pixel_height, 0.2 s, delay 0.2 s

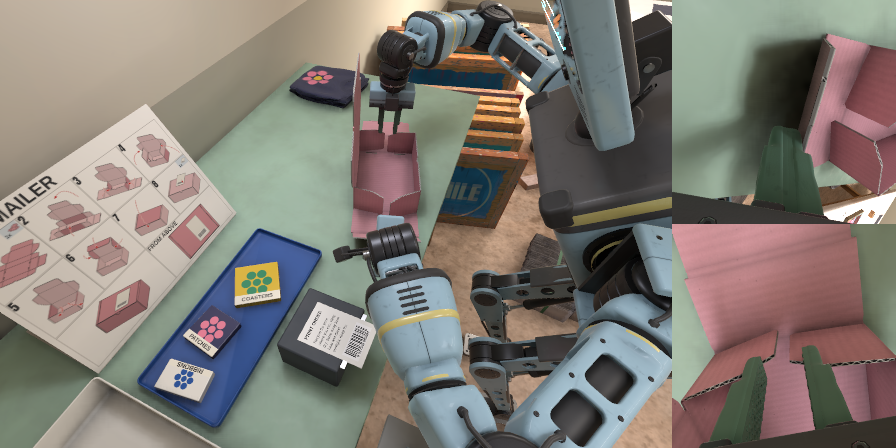R 133 562 841, -1 100 -1, 100 1 -10, 28. L 94 595 463, 7 77 64, 9 -64 76, 0. Base. Camera 641, -1 75 66, 100 2 0

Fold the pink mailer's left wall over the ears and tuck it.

R386129071500500499509 L384229067494500500501 B500500500
